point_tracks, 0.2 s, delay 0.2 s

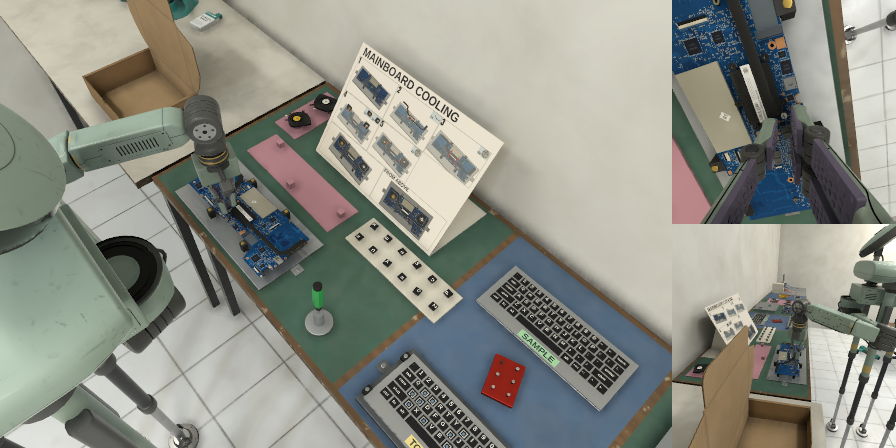R -249 -53 1163, 1 59 81, -90 35 -25, 12. Base. Camera 974, 0 -59 -81
0: (215.3, 163.8, 1.066)
1: (232.3, 197.4, 1.167)
2: (218.8, 202.1, 1.159)
base: (0.000, 0.000, 0.000)

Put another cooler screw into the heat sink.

0: (217.0, 161.9, 1.056)
1: (234.0, 196.1, 1.157)
2: (220.4, 200.8, 1.149)
